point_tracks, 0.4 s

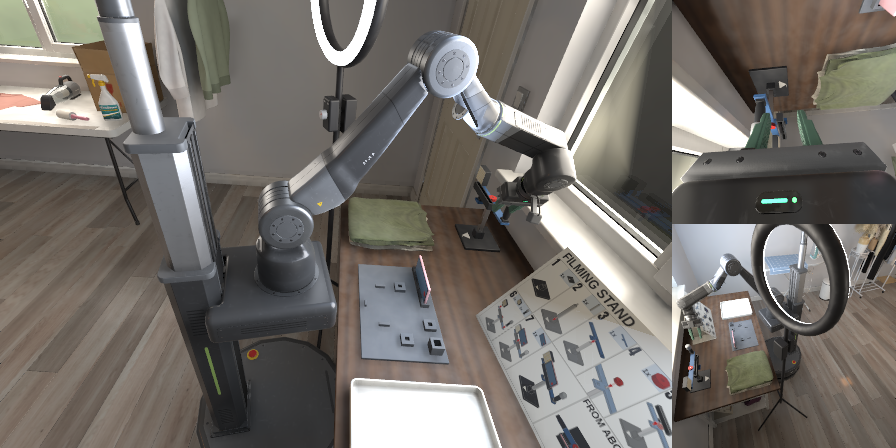R 492 -46 947, -1 33 94, -100 -8 1, 38. Base. Camera 743, 6 -81 -59
0: (526.6, 189.6, 0.834)
1: (513.0, 207.9, 0.946)
2: (493.2, 206.4, 0.947)
base: (0.000, 0.000, 0.000)

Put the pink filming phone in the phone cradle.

0: (496.8, 212.5, 0.828)
1: (485.5, 228.1, 0.941)
2: (467.5, 226.8, 0.941)
